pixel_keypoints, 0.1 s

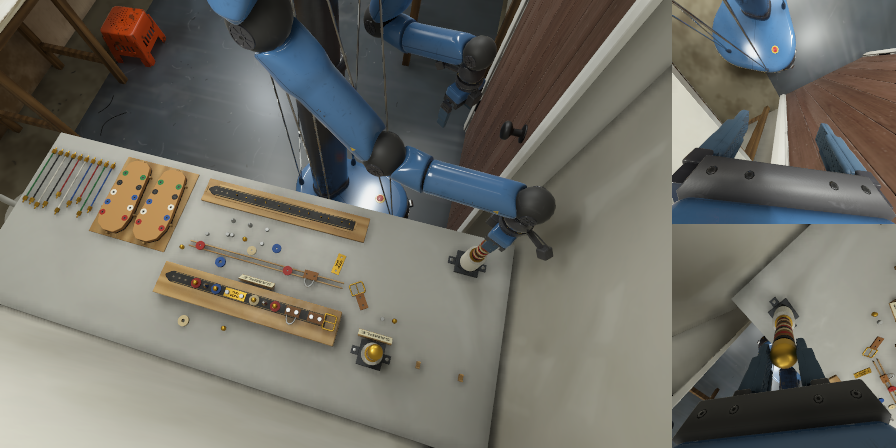R 396 42 945, 4 35 94, -68 69 -23, 35. L 348 -325 1098, 4 35 94, 80 -57 18, 94. Base. Camera 1953, -4 -35 -94

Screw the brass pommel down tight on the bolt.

R674499500663518496648529504 L629290500 B500500500
